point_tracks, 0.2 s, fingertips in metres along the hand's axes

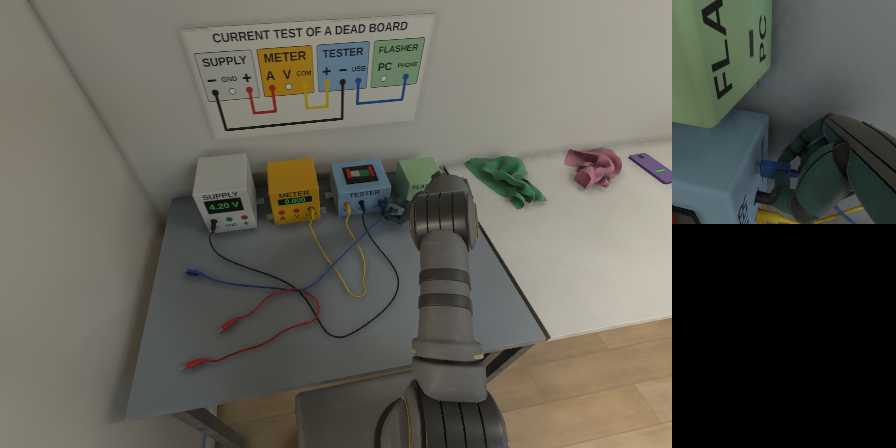R 124 -50 908, -87 -29 39, 2 78 62, 0, tips 11 31 90, 16 47 93, 5 38 53. Base. Camera 700, 0 -66 -75
0: (421.8, 217.3, 0.860)
1: (379.9, 202.1, 0.901)
2: (379.4, 208.0, 0.914)
3 thumb: (0.011, 0.031, 0.090)
4 index: (0.016, 0.047, 0.093)
5 middle: (0.005, 0.038, 0.053)
base: (0.000, 0.000, 0.000)

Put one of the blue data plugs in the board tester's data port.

0: (420.8, 215.6, 0.863)
1: (379.1, 200.3, 0.904)
2: (378.6, 206.3, 0.917)
3 thumb: (0.018, 0.053, 0.074)
4 index: (0.021, 0.024, 0.073)
